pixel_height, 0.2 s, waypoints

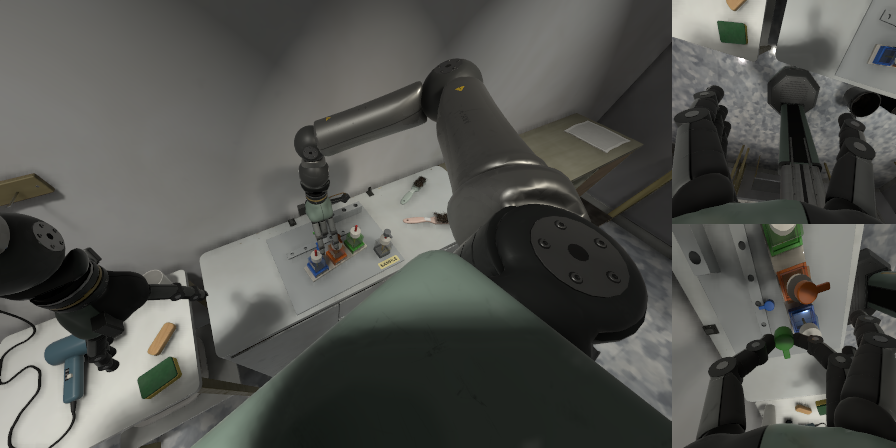R -50 624 445, 1 100 -3, 39 -3 -92, 16, tips 0 -18 144, 23 79 144, 0 16 146, -23 79 145. L -308 426 109, 0 100 0, 78 0 63, 126, tips 0 76 145, 23 -74 147, 0 -74 147, -23 -74 147. Base. Head -39 53. Camera 807, 0 80 60, 100 0 0

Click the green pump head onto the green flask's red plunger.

R327225192500460500485t500529485i500499500m500457472r500500500 L155320381 B500500500
